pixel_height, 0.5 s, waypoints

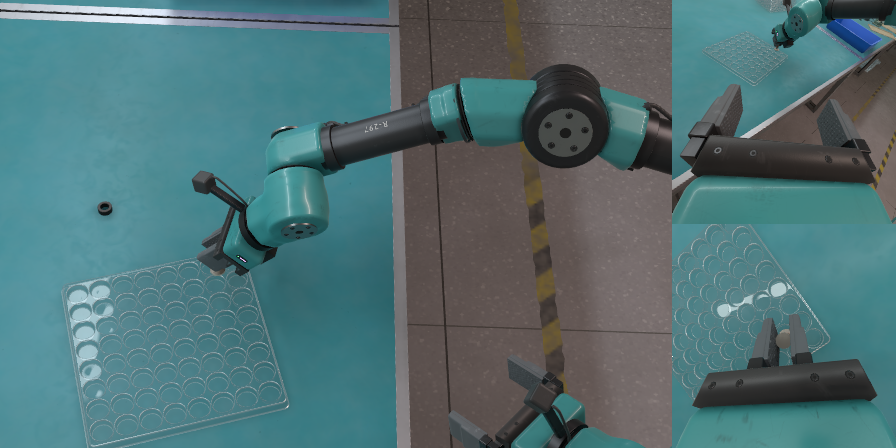R -133 1300 1015, -64 76 14, 20 -1 98, 16. L 219 1126 673, -68 22 70, 71 -6 70, 94. Camera 1379, 3 77 64, 100 -4 0

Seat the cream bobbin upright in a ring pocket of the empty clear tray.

R213259073500500500496 L489398254
